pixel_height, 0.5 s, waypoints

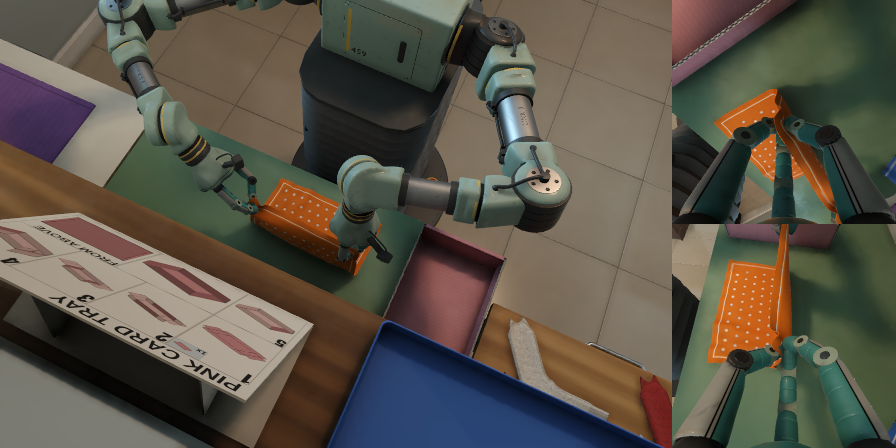R -146 1081 496, 60 70 -38, -71 24 -66, 0, tips 0 -6 146, 11 0 148, 4 4 143. L 57 1079 399, -7 99 -14, -42 -16 -90, 0, tips 0 9 149, 5 -3 148, -5 -4 149. Base. Camera 1191, 3 92 39, 100 -3 0

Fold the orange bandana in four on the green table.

R265187086489499505535t500525483i464485471m520481478 L360230089487500506542t500470480i468519470m536522467 B500500500
